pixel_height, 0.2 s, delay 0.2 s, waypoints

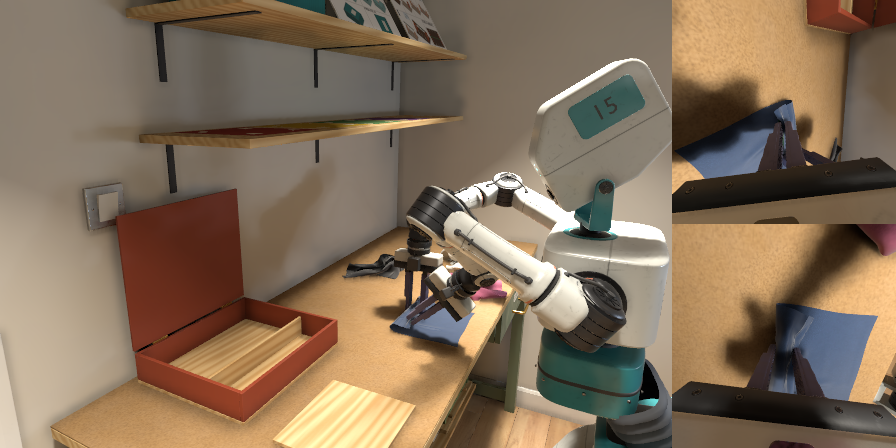R 224 578 1286, -3 100 -5, 87 0 -50, 31. L 204 561 1186, -52 69 50, -61 -71 35, 6. Base. Camera 596, 0 25 97, 100 1 0

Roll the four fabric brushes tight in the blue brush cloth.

R415307017500500501495 L413317036500500500501 B500500500
